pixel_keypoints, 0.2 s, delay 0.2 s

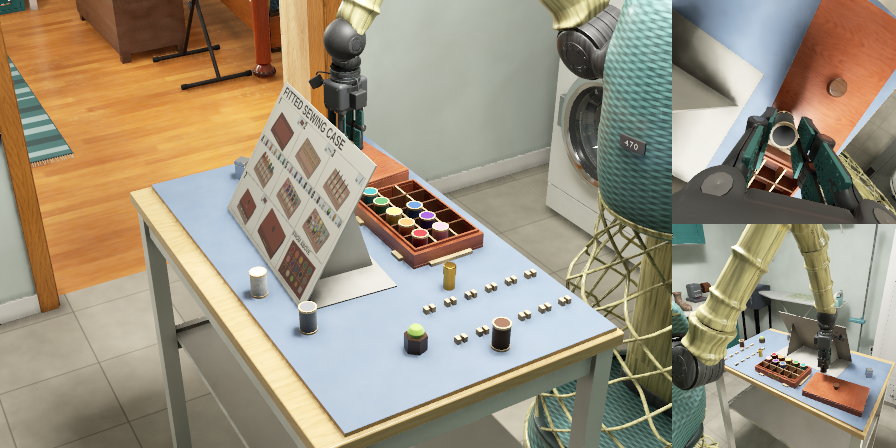R 22 -176 2058, 2 85 52, 74 -36 57, 30. Base. Camera 1032, -3 -86 -51

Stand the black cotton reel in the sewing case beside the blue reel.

R542316467534400469550391465 B500500500
